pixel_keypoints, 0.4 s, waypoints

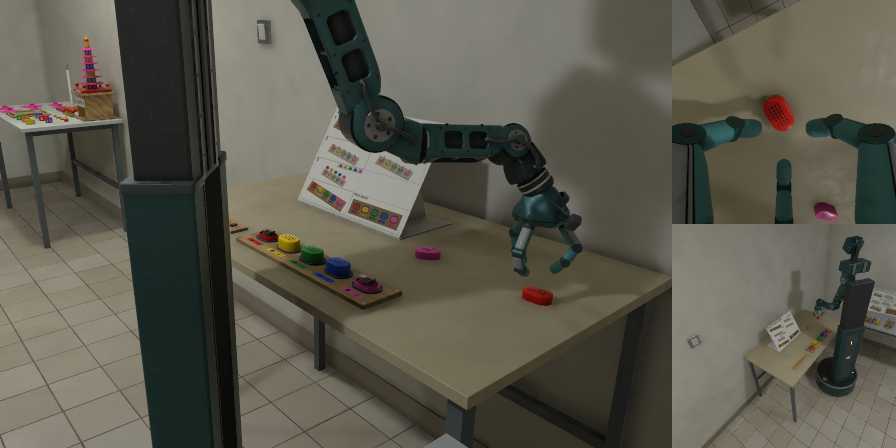R 370 84 1107, -2 95 31, -97 -9 22, 55, tips 0 -36 142, 31 18 142, -31 18 142. Base. Camera 495, 0 -95 -32

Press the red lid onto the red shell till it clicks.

R709488498725582497680575501t500500500i500500500m500500499 B500500501
